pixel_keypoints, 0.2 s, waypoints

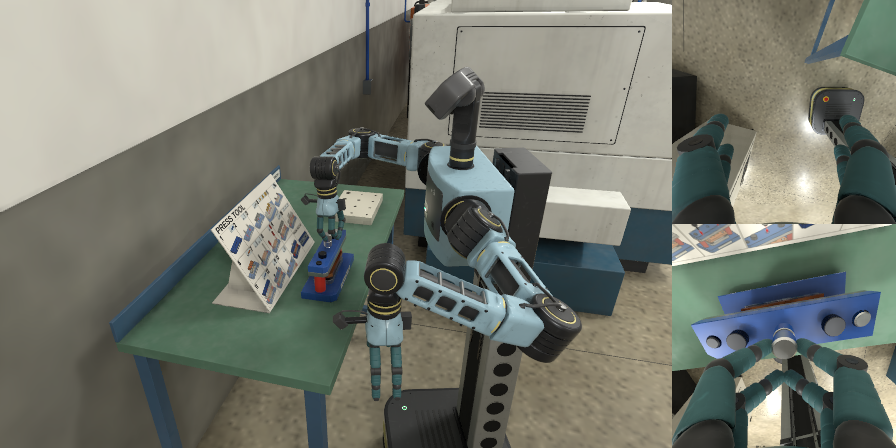R -10 34 1445, 11 89 44, 41 -44 80, 20, tips 18 -17 131, 19 19 131, -19 6 127, -19 -7 127. L 89 269 887, 3 88 47, -1 -47 88, 112, tips 19 66 131, 19 -66 131, -19 -66 131, -19 66 131. Base. Camera 1738, -3 -88 -47

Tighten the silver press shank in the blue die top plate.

R490462499490518503496516488t501511496i500486495m500497499r500503498 L547635500542673500549750500 B500500500
